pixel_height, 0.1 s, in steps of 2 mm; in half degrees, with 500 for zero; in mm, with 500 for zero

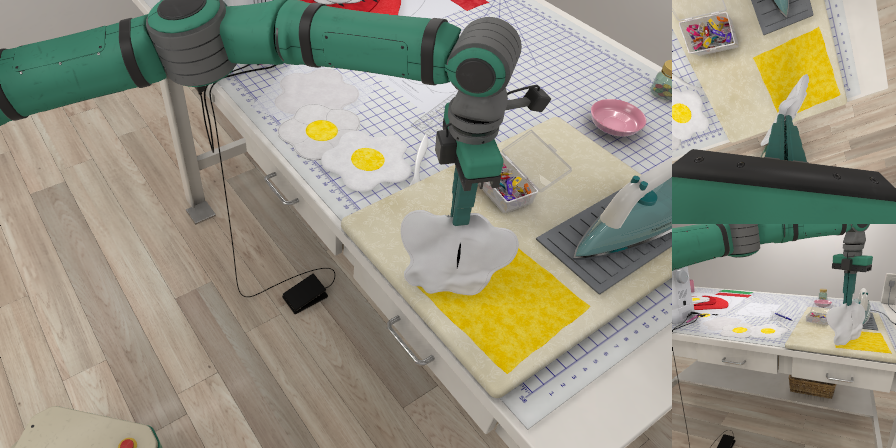R 204 665 623, 8 100 1, 10 0 -99, 2. Camera 1763, 2 74 67, 100 -2 0

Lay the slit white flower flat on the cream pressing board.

R453212532500496501501
